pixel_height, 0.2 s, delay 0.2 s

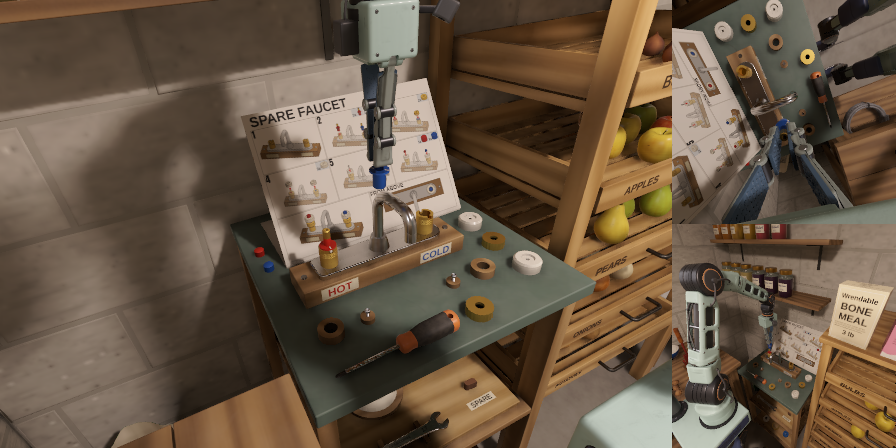R 43 208 513, -1 100 1, 31 1 -95, 12. Base. Camera 474, -4 54 84, 100 8 0

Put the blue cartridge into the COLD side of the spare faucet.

R416140246500547500488 B500500500
